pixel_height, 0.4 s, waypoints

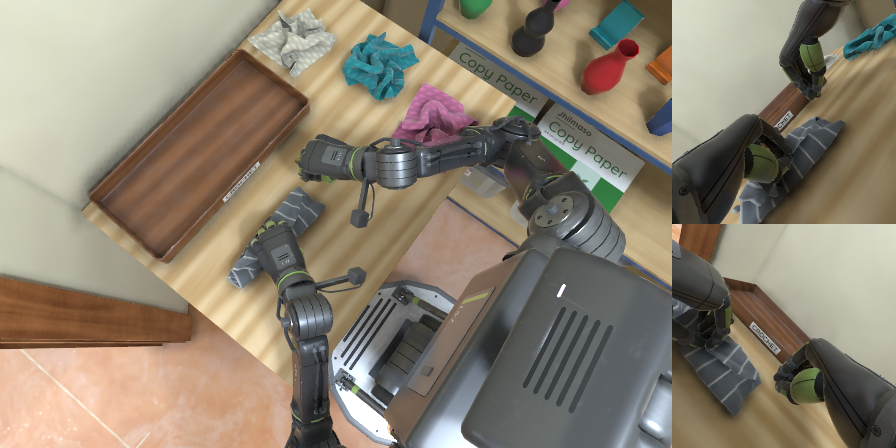R -44 863 324, -26 96 10, -89 -28 35, 0, tips 14 43 124, 22 52 126, 4 50 125, -13 50 122, -28 53 109. L -98 887 201, -17 92 34, 39 38 -84, 0, tips 16 -44 122, 21 -57 125, 4 -54 124, -13 -52 121, -28 -54 110. Base. Camera 933, 1 97 25, 100 -1 0

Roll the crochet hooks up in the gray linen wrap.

R310173070500500499500t500504499i499497499m500499500r500500500l500500500 L281236053498498499500t501494498i500506498m500501500r500500500l500500500 B500500500
